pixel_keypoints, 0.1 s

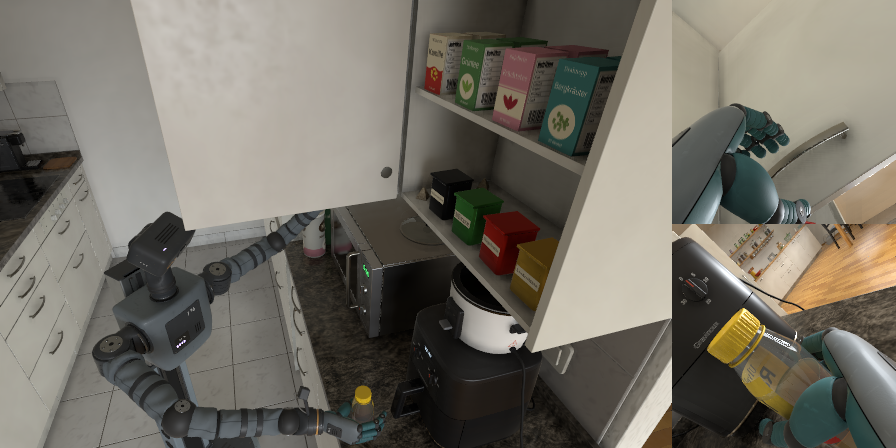R 96 481 1034, 76 -21 61, 64 39 -66, 50, tips 15 13 125, 21 81 126, 4 75 125, -12 76 122, -28 82 109. L -20 -104 1176, 28 38 -88, 12 90 42, 60, tips 15 -9 125, 21 -84 125, 4 -84 126, -12 -85 121, -28 -87 110. Camera 1025, -1 -86 -51

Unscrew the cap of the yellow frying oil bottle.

R501808500527760498544784503t500504500i500496500m500495500r500495500l500495500 L481437498492481512490443499t500500500i500500500m500500500r500500500l500501500
